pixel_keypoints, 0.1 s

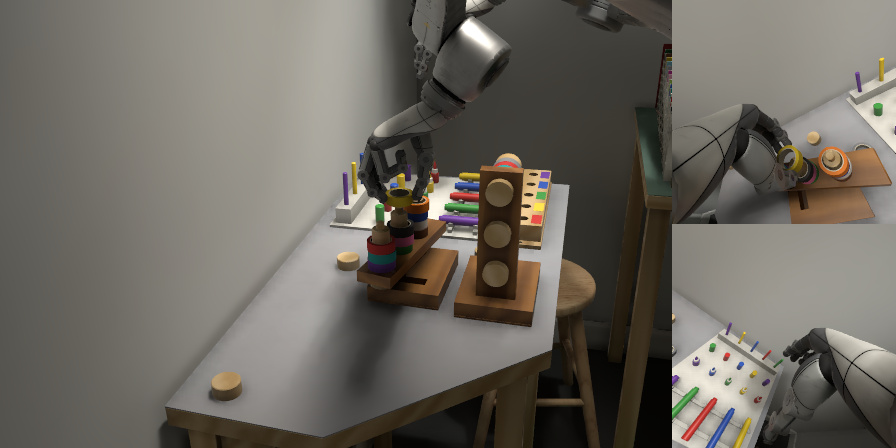R 224 -291 1344, 6 91 42, -95 -9 31, 104, tips 9 -10 133, 25 112 135, 7 113 135, -11 113 131. L 96 -50 1070, 6 91 42, 99 1 -16, 34, tips 14 -24 134, 26 -75 136, 7 -75 135, -11 -47 60. Base. Camera 558, -5 -91 -42

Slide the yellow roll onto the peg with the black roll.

R616174500 L560336501575451502549451499t500486497i499508498m500507497r500501500 B500500500
